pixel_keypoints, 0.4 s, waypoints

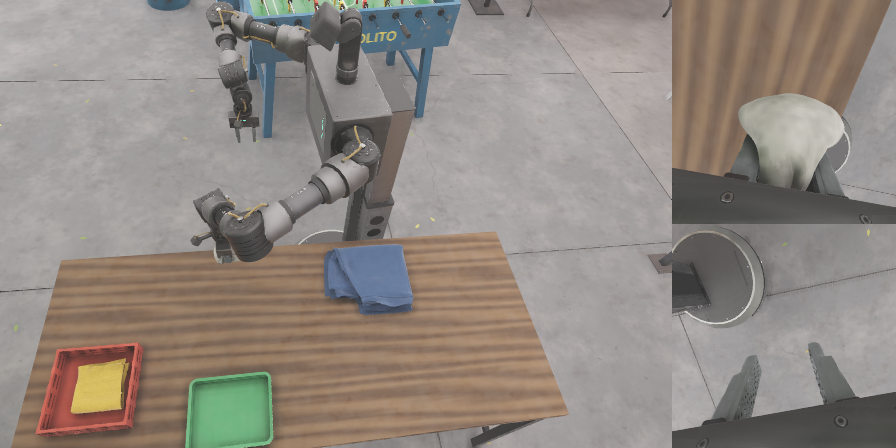R -355 -338 1703, -6 64 77, -99 8 -15, 48. L -369 105 1467, -7 57 82, -15 -82 55, 32. Base. Camera 2239, 8 -57 -82

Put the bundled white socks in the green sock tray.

R407334500 L387516500392537498392552502 B591500498
